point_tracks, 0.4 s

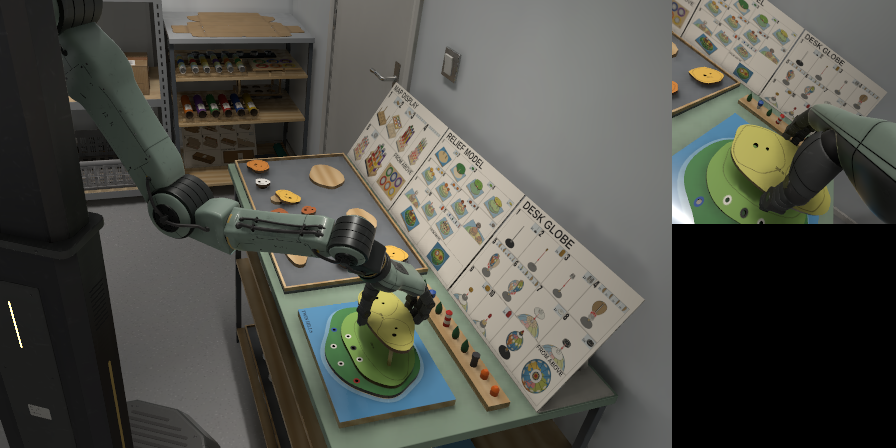R 108 179 1191, -10 79 60, 91 -16 37, 89, tips 20 -2 149, 27 107 150, 5 107 150, -16 103 145. Base. Camera 904, 8 -84 -54
0: (398.0, 266.8, 1.119)
1: (363.9, 316.8, 1.170)
2: (411.3, 305.2, 1.211)
3: (0.020, -0.002, 0.149)
4: (0.027, 0.107, 0.150)
5: (0.005, 0.107, 0.150)
6: (-0.016, 0.103, 0.145)
base: (0.000, 0.000, 0.000)

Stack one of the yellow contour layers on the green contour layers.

0: (397.0, 272.4, 1.126)
1: (366.4, 321.1, 1.180)
2: (407.4, 310.9, 1.215)
3: (0.018, 0.016, 0.150)
4: (0.027, 0.096, 0.150)
5: (0.005, 0.101, 0.149)
6: (-0.016, 0.100, 0.145)
